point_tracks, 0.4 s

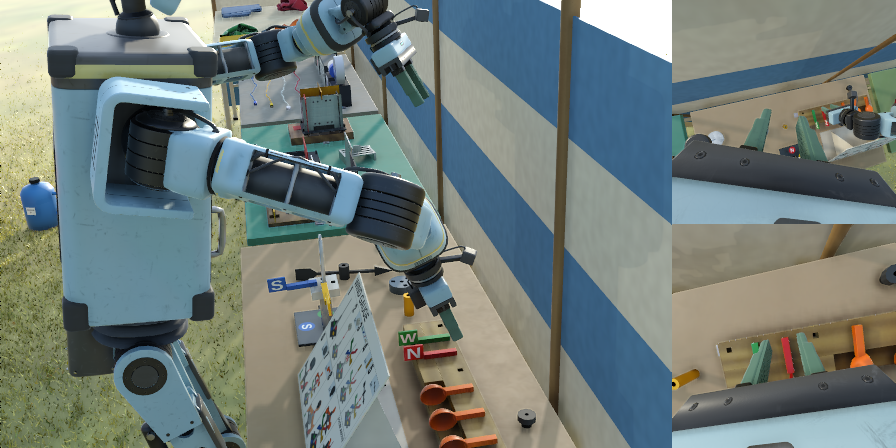R 217 193 1597, 42 81 41, 15 38 -91, 36. L 165 -251 1690, 53 83 19, -32 40 -86, 36. Base. Camera 1644, -7 -91 -41
0: (426.8, 276.1, 1.548)
1: (447.3, 319.1, 1.623)
2: (455.5, 334.0, 1.571)
10: (387.2, 42.8, 1.668)
11: (415.4, 99.5, 1.666)
12: (422.1, 91.8, 1.714)
base: (0.000, 0.000, 0.000)

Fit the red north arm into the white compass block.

0: (426.0, 283.3, 1.556)
1: (447.6, 327.4, 1.626)
2: (453.7, 339.8, 1.583)
10: (387.3, 43.0, 1.668)
11: (415.5, 99.7, 1.666)
12: (422.2, 92.0, 1.714)
